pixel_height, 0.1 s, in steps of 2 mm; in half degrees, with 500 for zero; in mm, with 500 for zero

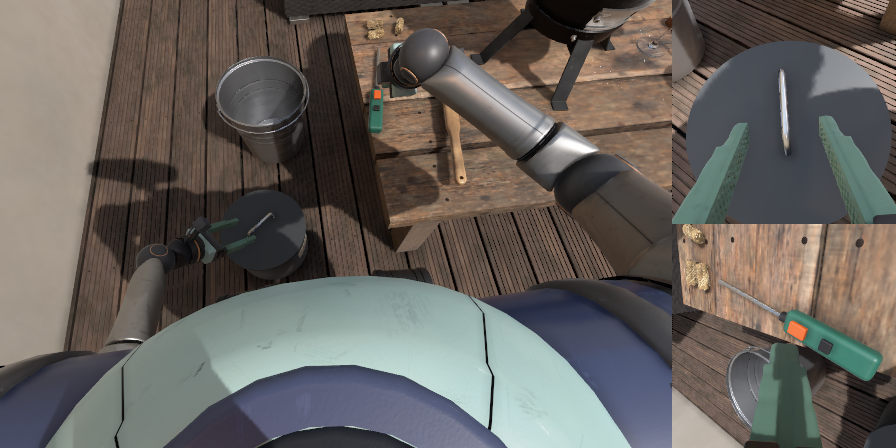R 106 503 516, -7 79 61, 10 61 -78, 0. L -243 760 276, 50 69 53, 73 0 -69, 58. Camera 1005, 0 93 36, 100 0 0

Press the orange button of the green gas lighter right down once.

R386081251500500500501 L229231144500500499522
